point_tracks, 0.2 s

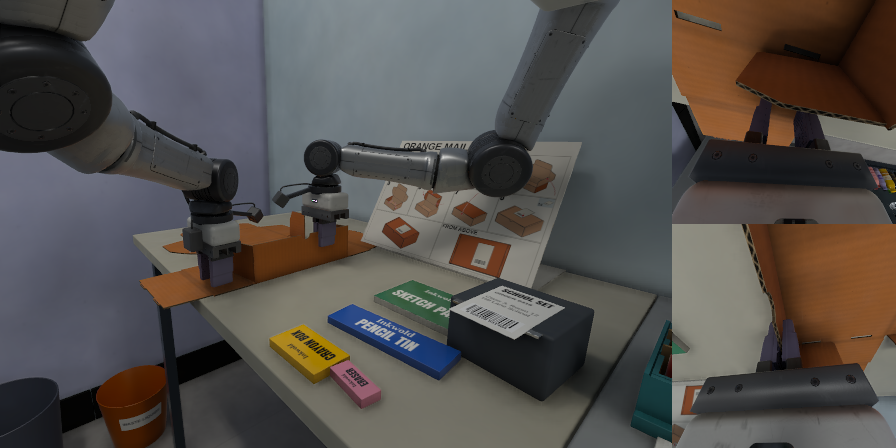R -25 33 742, -1 98 21, -68 -17 72, 3. L -219 92 626, -3 97 26, 72 20 -66, 30. Base. Camera 260, 1 -97 -23
0: (323.9, 182.7, 0.716)
1: (327.0, 239.5, 0.733)
2: (320.2, 237.4, 0.750)
10: (211.0, 209.2, 0.595)
11: (221.9, 277.7, 0.609)
12: (208.4, 269.4, 0.643)
base: (0.000, 0.000, 0.000)

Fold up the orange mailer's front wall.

0: (318.9, 182.6, 0.726)
1: (322.7, 238.3, 0.745)
2: (316.7, 236.6, 0.760)
10: (201.3, 205.9, 0.618)
11: (212.0, 272.0, 0.632)
12: (199.5, 264.3, 0.666)
